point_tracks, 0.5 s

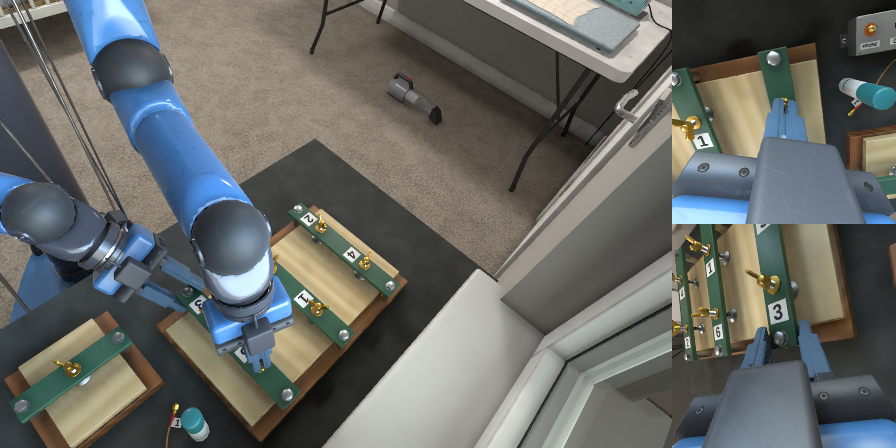R -231 107 644, 62 54 57, -64 77 -4, 33. L -105 181 564, 0 75 66, -89 30 -35, 3. Base. Camera 1521, 14 -58 -80
0: (114.8, 253.1, 0.575)
1: (197.2, 278.5, 0.645)
2: (174.8, 305.1, 0.643)
10: (245.0, 300.7, 0.484)
11: (249.5, 359.6, 0.560)
12: (265.6, 352.6, 0.568)
base: (0.000, 0.000, 0.000)

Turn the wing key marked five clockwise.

0: (115.1, 253.0, 0.575)
1: (195.3, 281.1, 0.645)
2: (176.8, 302.9, 0.643)
10: (244.6, 301.5, 0.486)
11: (252.0, 352.7, 0.570)
12: (262.6, 360.9, 0.560)
